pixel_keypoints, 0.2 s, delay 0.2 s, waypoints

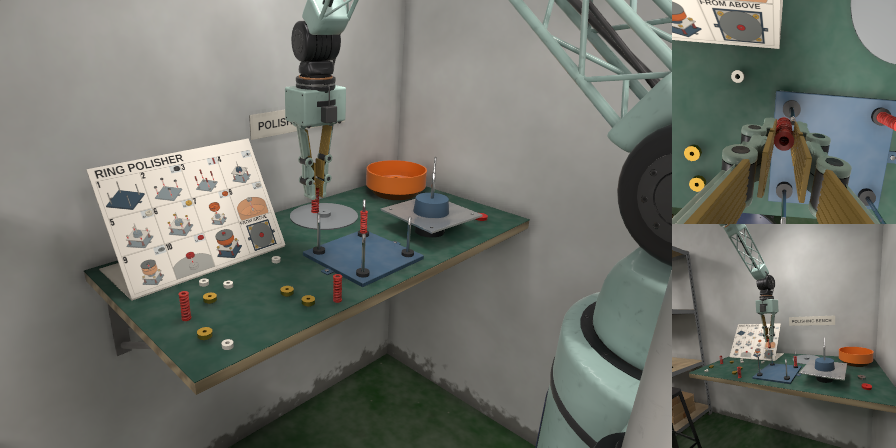R -50 -88 1314, -2 92 39, 78 -23 58, 18. Base. Camera 625, 1 -92 -39

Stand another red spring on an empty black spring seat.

R481370504477444507486441502 B500500500
